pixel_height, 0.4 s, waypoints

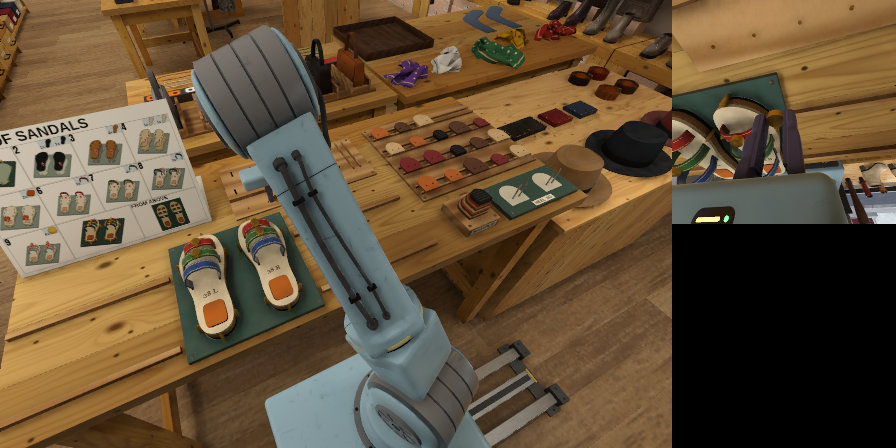R -134 546 552, 0 100 0, 90 0 43, 18. Base. Camera 626, 0 77 64, 100 0 0

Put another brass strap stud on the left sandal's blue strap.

R228227112500500500483 B500500500
